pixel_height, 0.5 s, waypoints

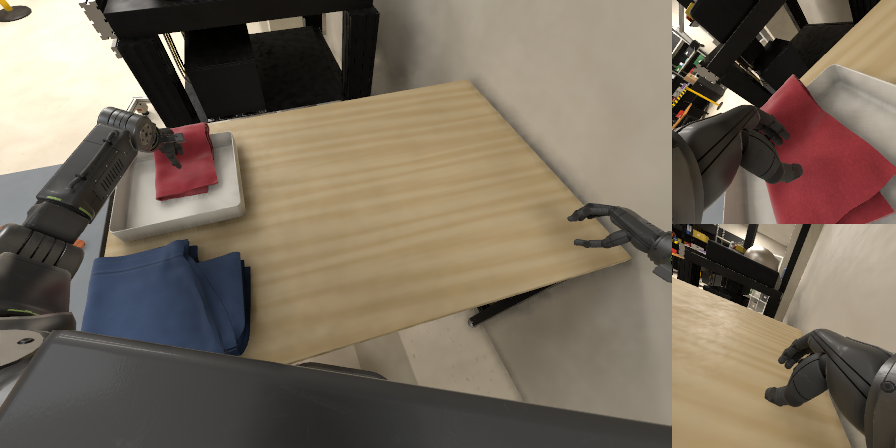R 502 501 297, -40 86 32, -7 -37 93, 37, tips 13 15 105, 17 64 106, 4 64 106, -11 64 102, -23 66 92. L -417 537 539, 0 100 1, 26 1 -96, 36, tips 13 -15 105, 18 -63 105, 3 -64 105, -10 -64 102, -23 -66 91. Base. Head 8 58. Camera 603, 0 85 53, 100 0 0

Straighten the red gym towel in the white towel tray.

R578229102499500501501t500500500i500500500m500500500r500500500l500500500 L178159060498500499501t500500499i500500500m500500500r500500500l500500500 B500500500 E501500
